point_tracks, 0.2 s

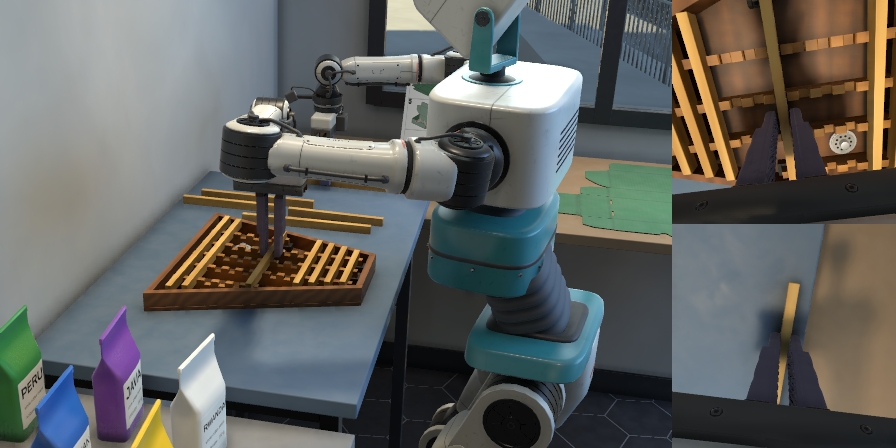R -23 -107 2189, -2 92 39, 22 -37 90, 10. L -121 46 1748, -2 92 39, -98 -10 19, 16. Base. Camera 1617, 2 -92 -39
0: (326.1, 128.3, 2.142)
1: (323.6, 179.6, 2.175)
2: (326.6, 175.4, 2.202)
10: (270.0, 187.5, 1.702)
11: (261.1, 246.5, 1.752)
12: (279.6, 248.5, 1.745)
base: (0.000, 0.000, 0.000)

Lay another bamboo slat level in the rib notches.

0: (326.2, 126.6, 2.141)
1: (324.2, 177.3, 2.178)
2: (326.2, 174.5, 2.196)
10: (270.0, 184.9, 1.700)
11: (258.8, 243.8, 1.751)
12: (282.0, 246.3, 1.742)
